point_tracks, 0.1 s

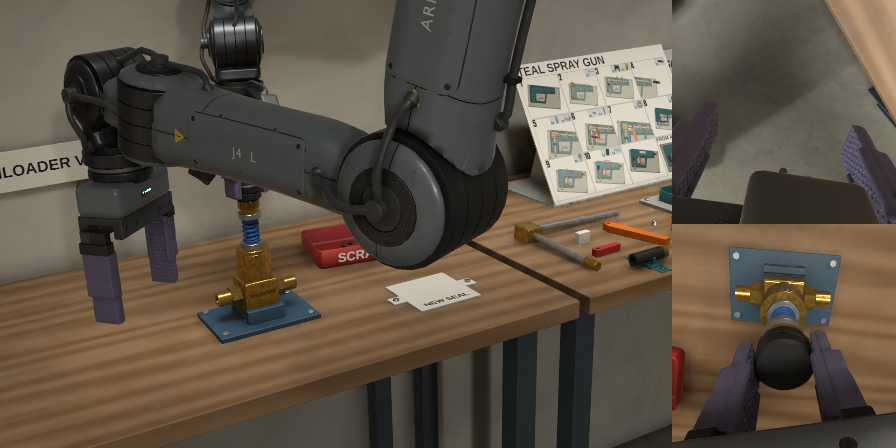R -129 -55 1278, 4 94 33, -74 25 -62, 39. L -203 67 903, 5 94 33, 34 -33 88, 94. Base. Camera 1421, -5 -94 -33
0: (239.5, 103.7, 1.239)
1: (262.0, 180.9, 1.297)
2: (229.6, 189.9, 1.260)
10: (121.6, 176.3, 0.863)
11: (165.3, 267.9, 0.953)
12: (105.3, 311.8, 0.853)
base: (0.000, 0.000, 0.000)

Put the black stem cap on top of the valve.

0: (243.4, 112.1, 1.241)
1: (264.0, 189.4, 1.296)
2: (236.9, 197.4, 1.265)
10: (122.7, 177.1, 0.862)
11: (166.5, 268.9, 0.952)
12: (106.5, 312.8, 0.851)
